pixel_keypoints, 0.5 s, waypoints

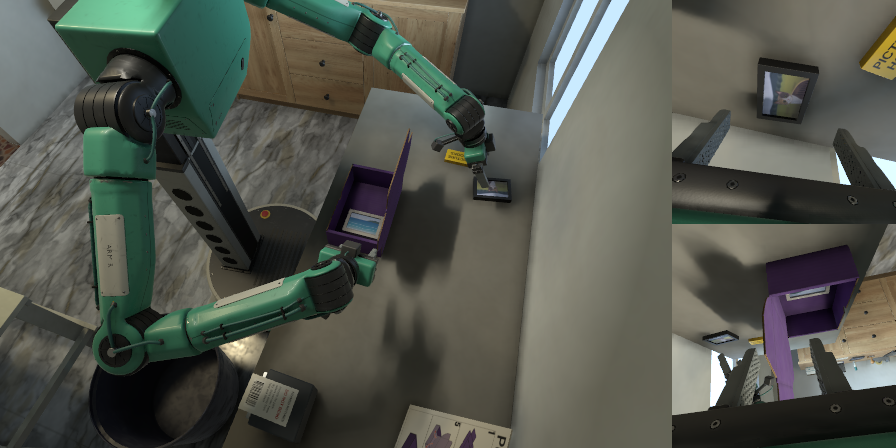R 53 59 870, 31 -23 92, -93 -26 25, 51. L 415 -157 1095, 50 51 70, 19 -85 49, 103. Base. Camera 1812, -9 -51 -85

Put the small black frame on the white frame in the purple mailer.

R520562501549540502519528501 L636372500 B500500500
